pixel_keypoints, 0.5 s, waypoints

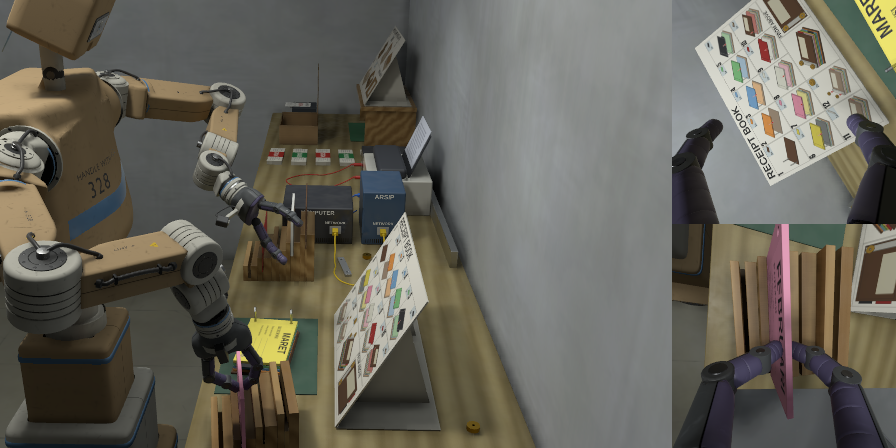R -160 267 1256, 17 76 63, 97 -23 1, 0, tips 0 -8 144, 0 8 145. L -98 35 1580, 74 64 -23, -28 59 76, 119, tips 0 68 146, 0 -67 146. Base. Camera 859, 2 -93 -37

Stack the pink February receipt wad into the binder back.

R410613499402687499416687502t500527483i500460471 L412469500445550499460495502t500499500i500500500 B500500500
